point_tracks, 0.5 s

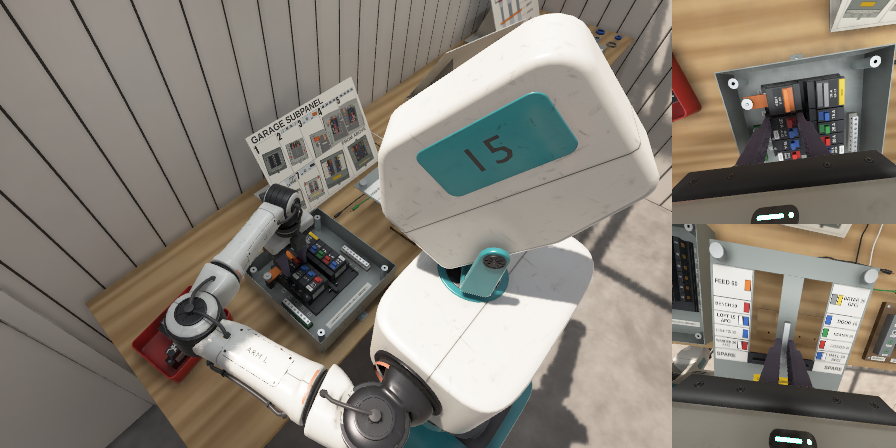R 258 -126 1040, 1 60 80, 69 -58 43, 12. L -111 107 1001, 1 60 80, 68 -59 43, 47. Base. Camera 946, -1 -60 -80
0: (437.5, 143.7, 0.944)
1: (425.2, 180.3, 1.033)
2: (431.9, 174.2, 1.047)
10: (288.1, 237.3, 0.906)
11: (302.2, 255.4, 1.016)
12: (283.7, 271.3, 0.987)
base: (0.000, 0.000, 0.000)

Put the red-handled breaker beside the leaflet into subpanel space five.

0: (437.8, 142.8, 0.941)
1: (426.7, 178.4, 1.032)
2: (431.0, 174.5, 1.041)
10: (288.5, 240.1, 0.914)
11: (301.1, 259.0, 1.022)
12: (285.5, 272.5, 0.997)
